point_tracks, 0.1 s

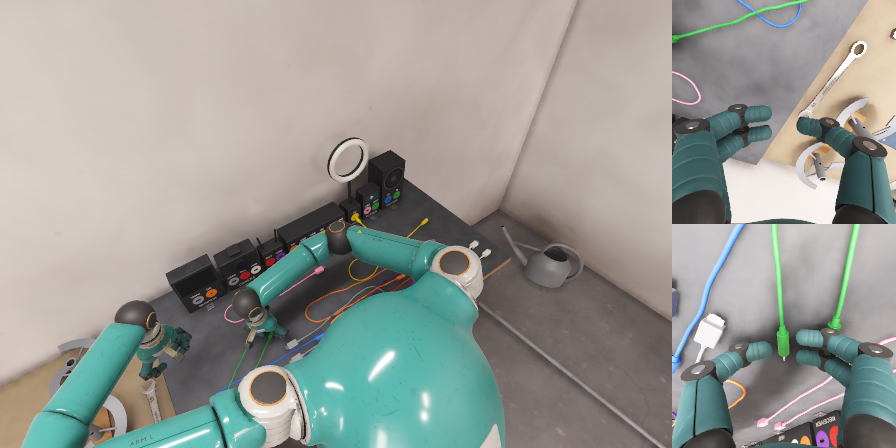R -197 329 1064, 10 56 82, -96 -17 24, 23, tips 0 -21 129, 12 20 131, -12 20 130. L -413 342 883, -5 65 76, -52 63 -58, 24, tips 0 21 130, 12 -20 131, -12 -20 131. Base. Camera 994, -6 -69 -72
0: (258.6, 318.4, 0.965)
1: (276.2, 333.7, 1.059)
2: (263.1, 330.2, 1.069)
3: (0.000, -0.021, 0.129)
4: (0.012, 0.020, 0.131)
5: (-0.012, 0.020, 0.130)
10: (153.9, 340.2, 0.792)
11: (163.1, 366.9, 0.870)
12: (176.9, 352.0, 0.896)
13: (0.000, 0.021, 0.130)
14: (0.012, -0.020, 0.131)
15: (-0.012, -0.020, 0.131)
base: (0.000, 0.000, 0.000)

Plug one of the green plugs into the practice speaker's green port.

0: (259.4, 320.2, 0.972)
1: (275.4, 334.9, 1.067)
2: (265.2, 332.1, 1.075)
3: (0.000, -0.016, 0.129)
4: (0.012, 0.015, 0.131)
5: (-0.012, 0.015, 0.130)
10: (153.9, 340.3, 0.792)
11: (162.9, 367.1, 0.870)
12: (177.0, 351.9, 0.896)
